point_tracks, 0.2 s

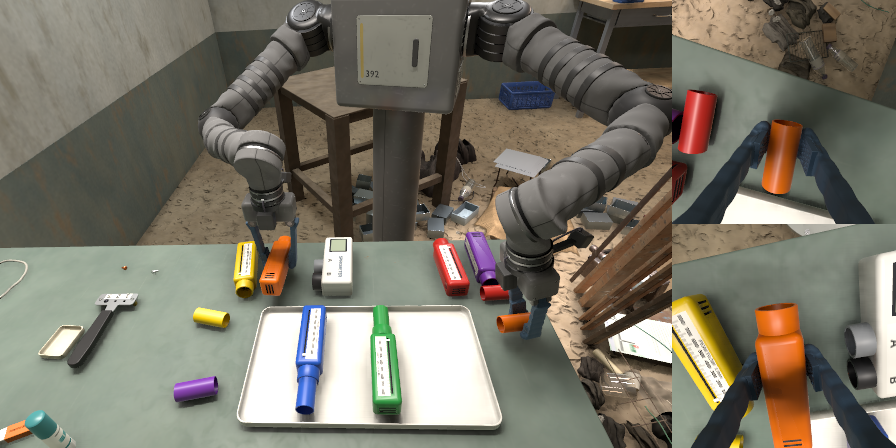R -123 78 835, 5 80 60, 100 0 -9, 39. L 336 173 677, 26 76 60, 11 59 -80, 28. Camera 609, -6 -80 -60
0: (270.3, 214.1, 0.763)
1: (265.8, 258.4, 0.838)
2: (292.0, 258.5, 0.833)
10: (526.1, 274.6, 0.606)
11: (530.4, 331.2, 0.658)
12: (516.9, 309.9, 0.696)

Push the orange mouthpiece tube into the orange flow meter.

0: (268.2, 191.0, 0.728)
1: (268.7, 239.1, 0.803)
2: (289.2, 239.4, 0.796)
10: (535.5, 247.5, 0.568)
11: (535.5, 307.0, 0.626)
12: (525.7, 291.1, 0.654)
